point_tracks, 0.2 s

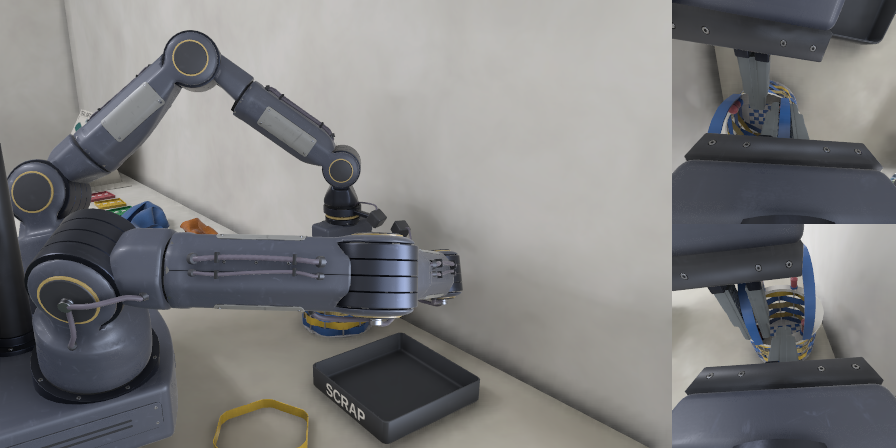R 51 113 1168, -53 14 84, 81 -20 55, 0. L 14 109 1154, 1 95 31, -78 20 -59, 13. Base. Camera 576, -1 -95 -31
0: (399.8, 277.6, 1.067)
1: (357.3, 282.9, 1.162)
2: (365.5, 280.3, 1.173)
10: (341.5, 220.0, 1.117)
11: (335.3, 282.3, 1.144)
12: (348.9, 277.8, 1.163)
base: (0.000, 0.000, 0.000)

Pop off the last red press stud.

0: (398.6, 286.0, 1.073)
1: (356.7, 293.5, 1.167)
2: (365.0, 290.8, 1.178)
10: (341.6, 217.2, 1.116)
11: (338.0, 278.8, 1.146)
12: (346.4, 276.0, 1.159)
